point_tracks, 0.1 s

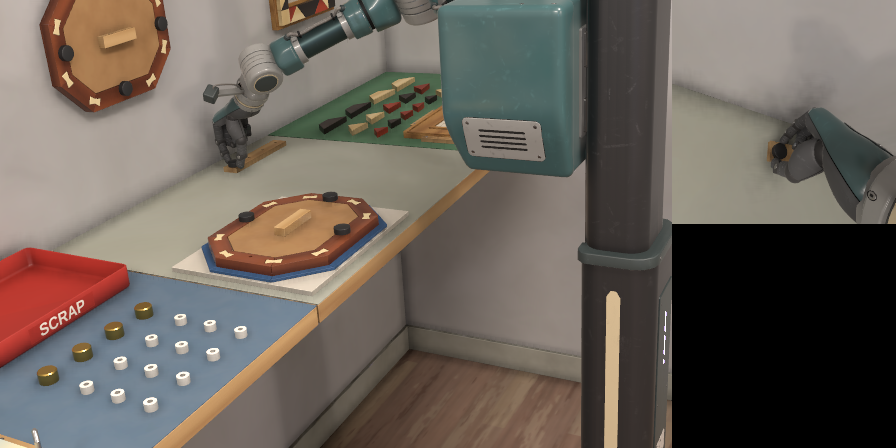R -203 -129 1841, 7 91 40, -65 -27 71, 14, tips 15 26 124, 16 66 125, 6 44 74, -10 40 66, -22 39 60. Base. Camera 577, -9 -92 -38
0: (225.5, 99.9, 1.792)
1: (237.6, 160.1, 1.829)
2: (227.8, 156.4, 1.853)
3: (0.015, 0.026, 0.124)
4: (0.016, 0.066, 0.125)
5: (0.006, 0.044, 0.074)
6: (-0.010, 0.040, 0.066)
7: (-0.022, 0.039, 0.060)
base: (0.000, 0.000, 0.000)

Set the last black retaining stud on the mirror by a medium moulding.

0: (225.4, 99.7, 1.792)
1: (236.7, 159.7, 1.831)
2: (228.5, 156.6, 1.851)
3: (0.015, 0.029, 0.124)
4: (0.016, 0.064, 0.125)
5: (0.006, 0.043, 0.073)
7: (-0.021, 0.039, 0.060)
